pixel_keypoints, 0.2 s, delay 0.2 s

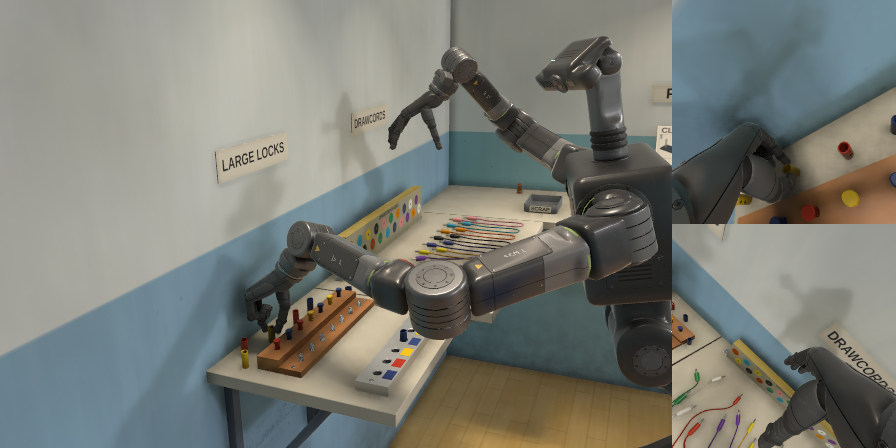R 203 -201 1603, 4 96 28, -96 -4 28, 96, tips 15 -12 123, 21 106 124, 4 106 125, -13 107 122, -28 104 102. L -133 209 1280, 4 96 27, 95 5 -32, 4, tips 15 -32 124, 16 -59 126, 6 -44 74, -10 -40 66, -21 -39 59. Base. Camera 583, -4 -96 -28

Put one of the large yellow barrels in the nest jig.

R578310500t500500500 L432550494439635495432633494t501493498i501508497m500500498r500500499l500499499 B500500500
